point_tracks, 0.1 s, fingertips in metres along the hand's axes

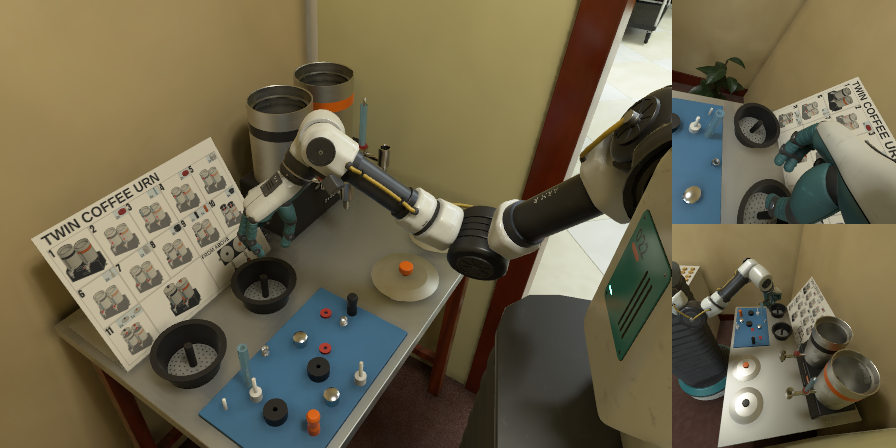R -116 37 904, 0 77 64, -93 23 -28, 32, tips 14 23 125, 23 70 125, 7 71 126, -10 40 66, -21 40 59. Base. Camera 833, 1 -77 -64
0: (265.0, 189.8, 0.827)
1: (284.7, 240.2, 0.912)
2: (256.6, 247.3, 0.897)
3 thumb: (0.014, 0.023, 0.125)
4 index: (0.023, 0.070, 0.125)
5 middle: (0.007, 0.071, 0.126)
6 ring: (-0.010, 0.040, 0.066)
7 little: (-0.021, 0.040, 0.059)
base: (0.000, 0.000, 0.000)

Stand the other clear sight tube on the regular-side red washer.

0: (250.3, 227.1, 0.796)
1: (271.0, 274.0, 0.884)
2: (243.9, 286.3, 0.861)
3 thumb: (0.015, 0.023, 0.125)
5 middle: (0.007, 0.070, 0.126)
6 ring: (-0.010, 0.041, 0.065)
